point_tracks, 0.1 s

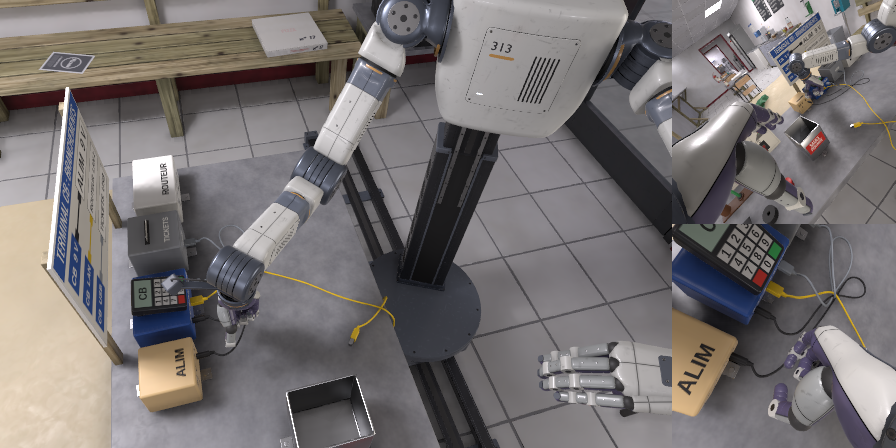R -203 219 934, -5 93 38, -19 -38 91, 11, tips 17 28 106, 18 66 108, 7 43 75, -10 40 65, -21 40 59. L 324 200 629, -35 45 82, 91 36 20, 96, tips 15 12 123, 21 -106 124, 4 -106 125, -13 -107 122, -28 -104 102. Base. Camera 1774, 6 -63 -77
0: (227.9, 281.8, 0.889)
1: (230.0, 341.1, 0.920)
2: (230.1, 331.7, 0.948)
3: (0.017, 0.028, 0.106)
4: (0.018, 0.066, 0.108)
5: (0.007, 0.043, 0.075)
6: (-0.010, 0.040, 0.065)
7: (-0.021, 0.040, 0.059)
10: (668.7, 356.2, 0.530)
11: (619.3, 389.2, 0.641)
12: (547.1, 363.1, 0.618)
13: (0.015, 0.012, 0.123)
14: (0.021, -0.106, 0.124)
15: (0.004, -0.106, 0.125)
16: (-0.013, -0.107, 0.122)
17: (-0.028, -0.104, 0.102)
base: (0.000, 0.000, 0.000)

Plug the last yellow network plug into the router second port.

0: (240.6, 282.2, 0.874)
1: (243.8, 338.4, 0.919)
2: (240.8, 327.8, 0.944)
4: (0.017, 0.065, 0.107)
6: (-0.010, 0.041, 0.066)
7: (-0.022, 0.039, 0.060)
10: (668.7, 356.2, 0.530)
11: (619.3, 389.3, 0.641)
12: (547.1, 363.1, 0.618)
